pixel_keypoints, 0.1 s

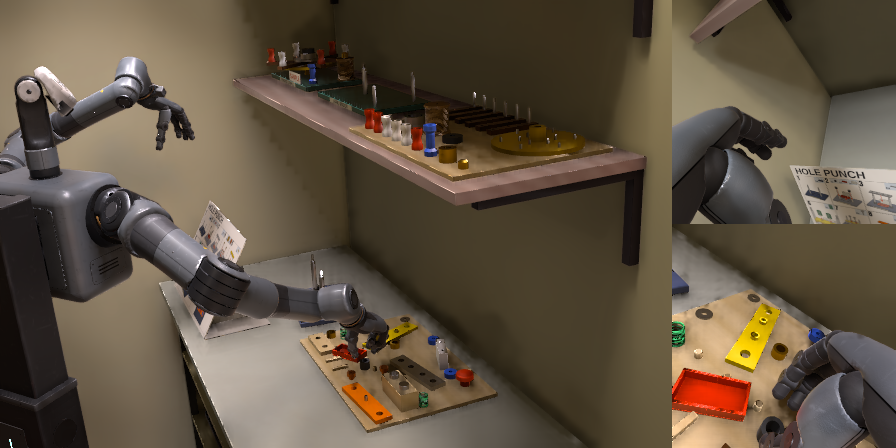R 65 294 1877, -8 84 53, 81 -26 53, 31, tips 17 23 123, 26 71 124, 6 71 124, -13 40 67. L -436 -226 2152, 7 94 33, -49 32 -81, 96, tips 17 13 122, 29 -106 123, 6 -107 125, -18 -107 121. Base. Camera 1779, -7 -94 -33

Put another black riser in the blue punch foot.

R532628501517694500536682502t500499500i500500500m500500500r500500500 L332308500 B500500500
